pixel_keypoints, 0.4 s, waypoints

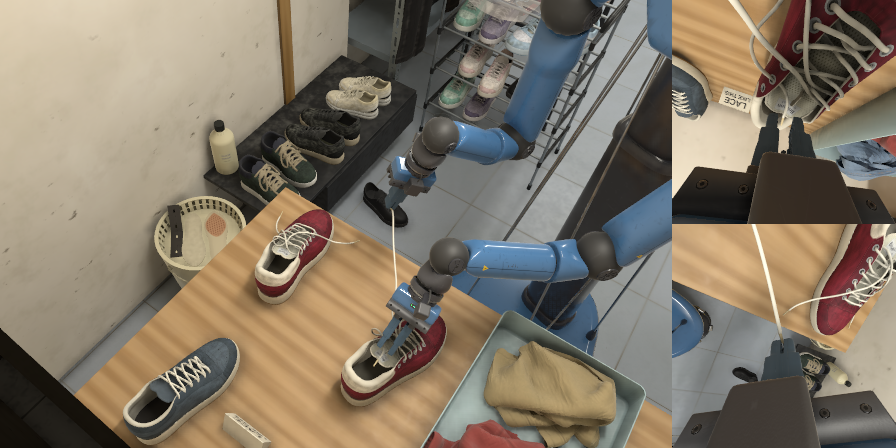R 130 -53 1352, -38 58 72, -92 -18 -34, 2. L 107 245 1184, -49 82 30, 81 56 -18, 16. Base. Camera 2039, 2 -59 -81

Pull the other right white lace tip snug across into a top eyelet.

R579415500558466499551464501 L578619519553696512539681512 B500500500
